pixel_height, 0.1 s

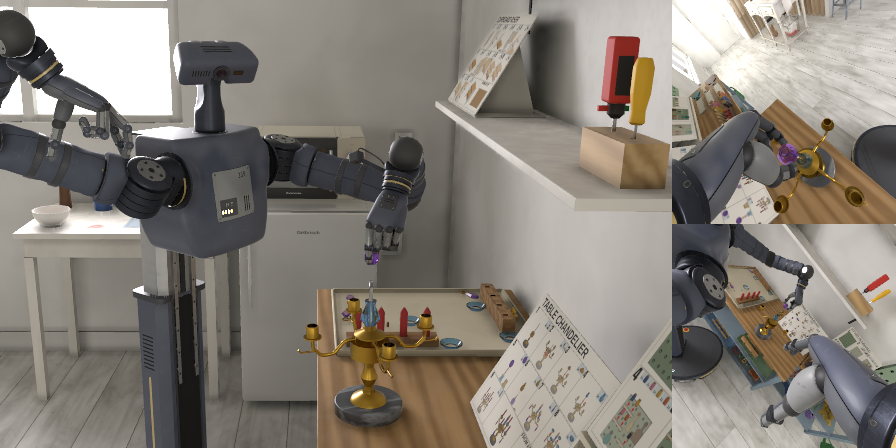R -416 223 1267, 0 100 0, 91 0 42, 96, tips 15 -12 123, 24 106 124, 6 107 125, -10 40 66, -21 39 60. L 80 472 1501, -13 98 17, 29 -13 95, 17, tips 15 -24 124, 15 -67 125, 6 -45 63, -10 -43 56, -22 -42 51. Base. Camera 829, 0 26 97, 100 -1 0

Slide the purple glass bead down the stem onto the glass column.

R088151607t500500500i500500500m500500500r500500500l501500500 L371264335499498500485t501486497i502514496r500500500l501500500 B500500500
